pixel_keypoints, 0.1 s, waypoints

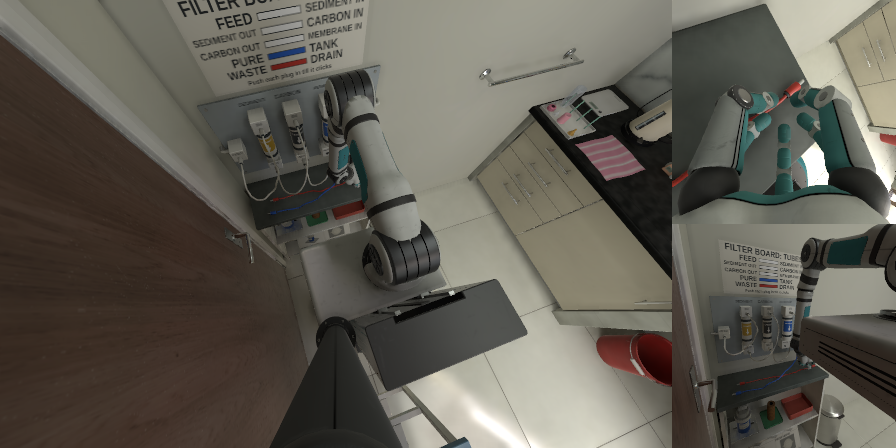R 123 -250 1120, 47 -18 87, 51 85 -10, 34, tips 0 -25 147, 24 -8 146, 15 20 147, -15 21 147, -24 -8 147. Base. Camera 1013, 0 -36 -93

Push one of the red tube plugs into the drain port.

R518420509525416508529426510t500506497i492502496m494492495r505492495l509503495 B500500500
